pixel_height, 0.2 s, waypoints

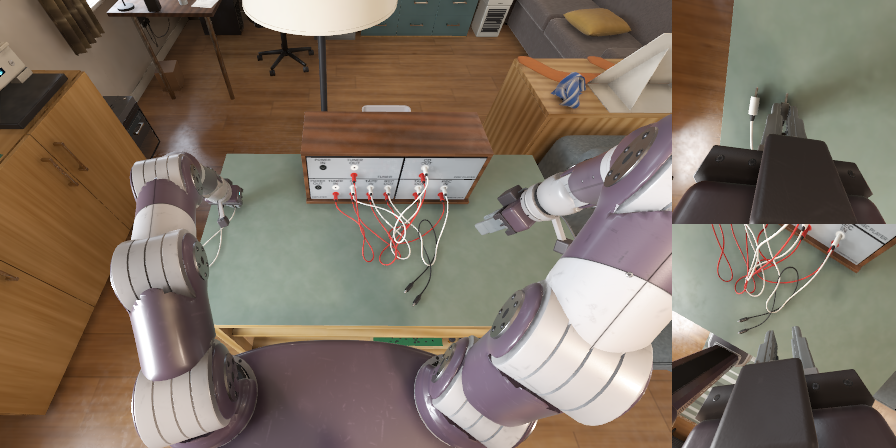R 338 559 376, -25 93 28, 77 1 64, 24. L -326 771 603, 0 91 42, 100 0 -1, 11. Base. Head 0 55. Camera 788, 0 83 56, 100 0 0

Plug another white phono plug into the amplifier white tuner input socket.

R486223229 L234200028499500501489 B500500500
